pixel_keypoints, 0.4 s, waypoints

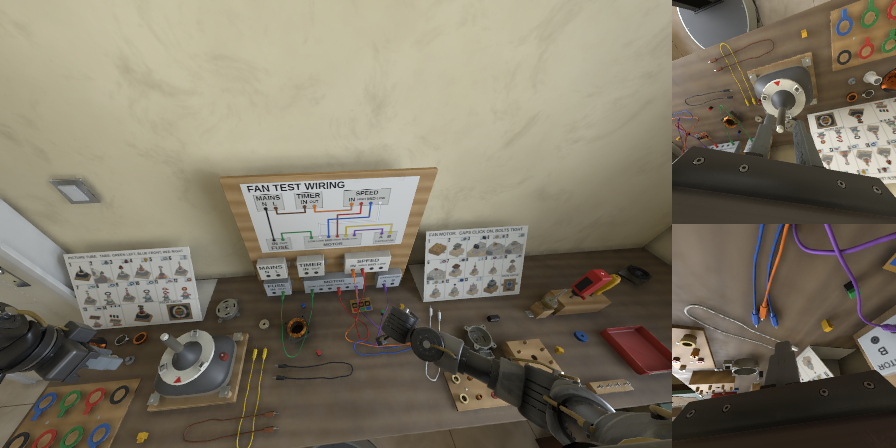R 260 354 768, 44 41 80, -59 -54 60, 0. L -469 277 459, 9 61 79, -91 -27 31, 28. Base. Camera 865, 0 -75 -67

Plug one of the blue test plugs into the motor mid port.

R569657527580663519576656519 L207685499 B500500500
